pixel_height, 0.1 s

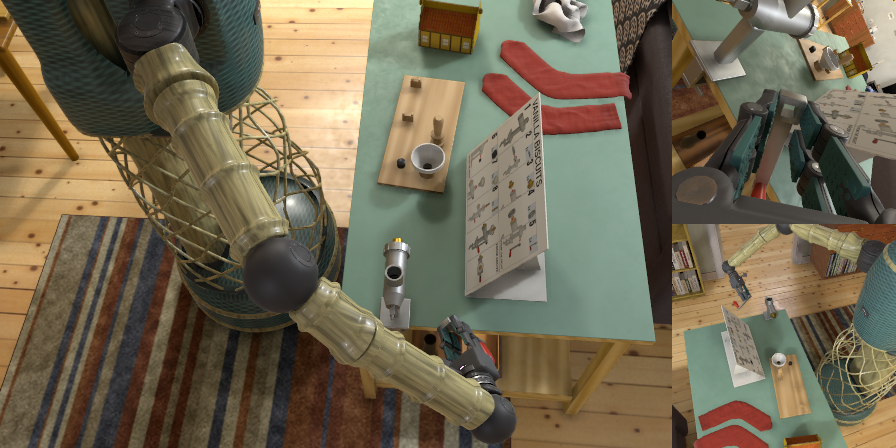R 124 1356 528, -18 43 88, 73 -55 41, 23. Base. Camera 1489, -8 86 51, 100 9 0

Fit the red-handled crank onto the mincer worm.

R432338121508513520477 B500500500
